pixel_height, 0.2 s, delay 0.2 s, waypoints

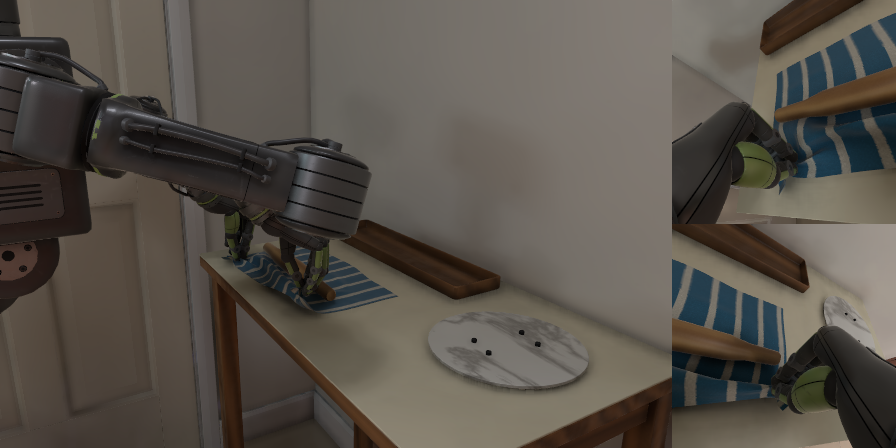R -53 351 869, 0 100 1, 99 0 11, 0, tips 15 41 124, 20 49 125, 4 48 126, -13 47 122, -28 49 109. L -198 375 1096, 0 100 1, -62 1 -79, 0, tips 13 -37 126, 21 -49 125, 4 -48 126, -12 -47 122, -28 -49 109. Base. Camera 396, 0 28 96, 100 0 0

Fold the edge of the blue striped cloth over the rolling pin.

R304282046501499501501t502518493i500490496m501494497r500500500l500501500 L248239046500501499500t503476491i498510496m501506497r500500500l500500500 B499500500
